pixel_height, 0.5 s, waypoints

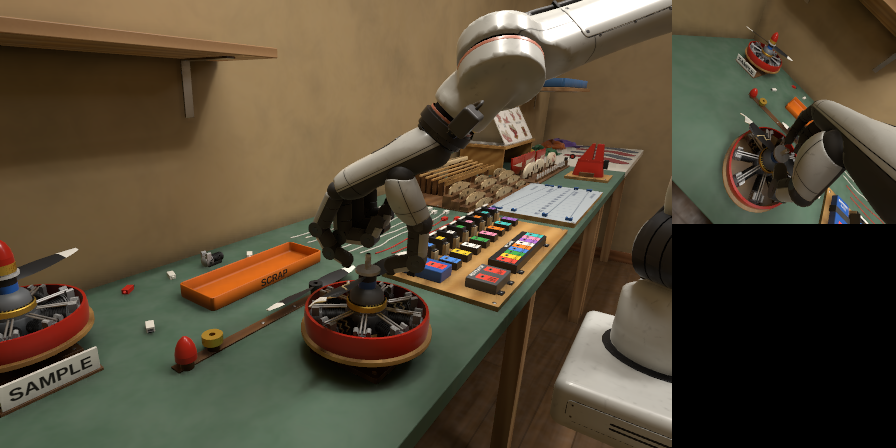R 47 227 527, 1 100 0, -92 1 40, 24, tips 24 34 154, 24 99 156, 9 62 105, -14 57 94, -31 56 85. Base. Camera 334, 0 29 96, 100 -1 0

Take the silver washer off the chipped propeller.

R368270107500500500491t500506500i500495500m500500500r500500500l501500500
